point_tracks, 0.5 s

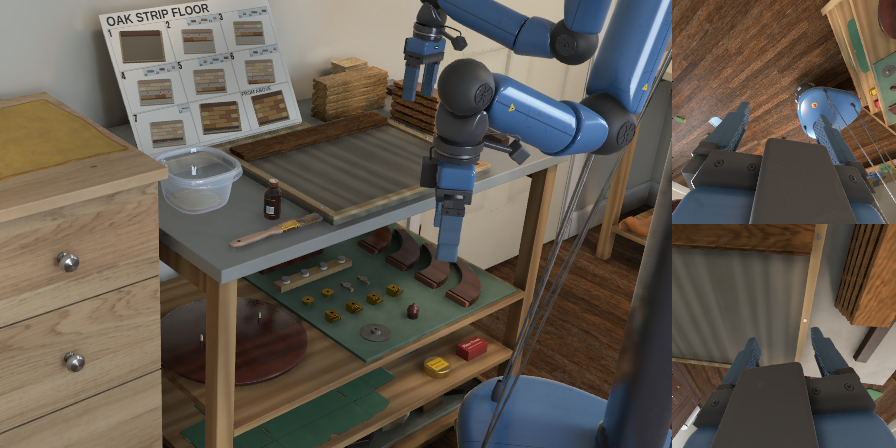R 183 -293 2142, -14 92 37, 55 -24 80, 74. L 157 16 1379, -7 89 45, 7 -45 89, 94. Base. Camera 1626, 7 -89 -45
0: (426.4, 38.0, 2.098)
1: (406.7, 94.2, 2.105)
2: (427.1, 88.8, 2.180)
10: (455.0, 157.4, 1.325)
11: (443.1, 216.9, 1.430)
12: (445.9, 253.4, 1.328)
base: (0.000, 0.000, 0.000)

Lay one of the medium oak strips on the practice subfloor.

0: (434.0, 23.5, 2.206)
1: (411.4, 75.6, 2.215)
2: (436.2, 73.5, 2.282)
10: (455.0, 157.2, 1.325)
11: (443.1, 216.8, 1.430)
12: (446.0, 253.2, 1.328)
